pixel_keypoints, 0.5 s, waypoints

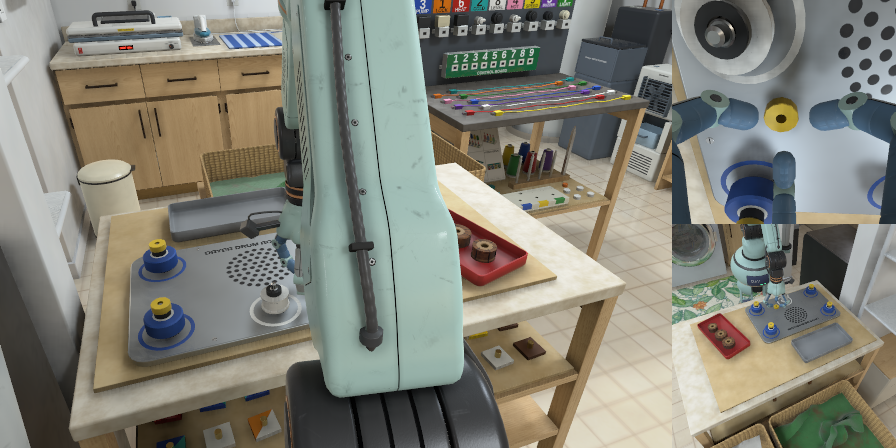R -45 90 800, 0 87 50, 14 -49 86, 40, tips 0 -28 133, 24 14 133, -24 14 132. Base. Camera 524, 0 -86 -50

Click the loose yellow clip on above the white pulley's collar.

R470489503469597508474570498t500506500i496497500m504498501 B500500500
